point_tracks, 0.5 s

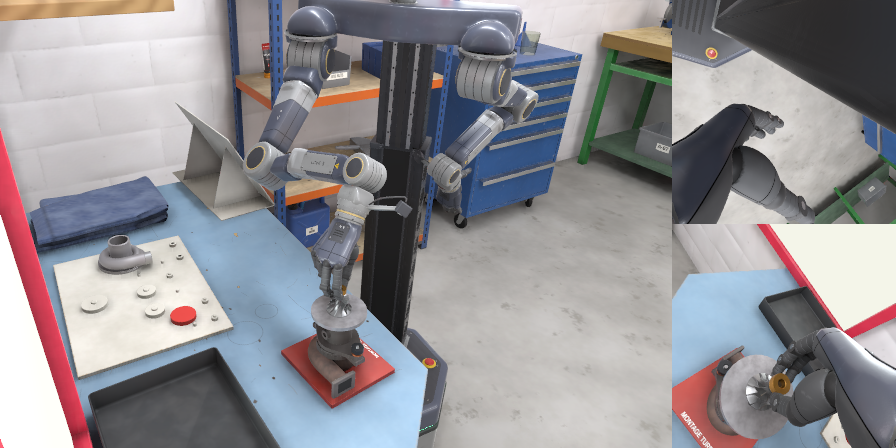R 8 130 1097, -2 86 50, -51 42 -75, 17, tips 14 31 124, 24 63 125, 6 62 124, -10 42 56, -22 41 51. L 371 -110 1643, 65 -24 72, 31 -79 -53, 96, tips 15 12 123, 21 -106 124, 4 -106 125, -13 -107 122, -28 -104 102. Base. Camera 869, 3 -86 -50
0: (340.5, 236.9, 1.037)
1: (343.5, 283.1, 1.111)
2: (334.3, 292.4, 1.083)
3: (0.014, 0.031, 0.124)
4: (0.024, 0.063, 0.125)
5: (0.006, 0.062, 0.124)
6: (-0.010, 0.042, 0.056)
7: (-0.022, 0.041, 0.051)
10: (438.0, 194.5, 1.556)
11: (466.9, 170.4, 1.612)
12: (450.3, 202.1, 1.674)
13: (0.015, 0.012, 0.123)
14: (0.021, -0.106, 0.124)
15: (0.004, -0.106, 0.125)
16: (-0.013, -0.107, 0.122)
17: (-0.028, -0.104, 0.102)
base: (0.000, 0.000, 0.000)

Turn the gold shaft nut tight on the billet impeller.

0: (341.3, 236.8, 1.035)
1: (343.1, 285.6, 1.102)
2: (334.9, 289.8, 1.089)
3: (0.019, 0.040, 0.122)
4: (0.023, 0.058, 0.124)
5: (0.006, 0.060, 0.123)
6: (-0.010, 0.043, 0.056)
7: (-0.021, 0.041, 0.051)
10: (438.2, 194.5, 1.556)
11: (467.1, 170.4, 1.611)
12: (450.4, 202.1, 1.674)
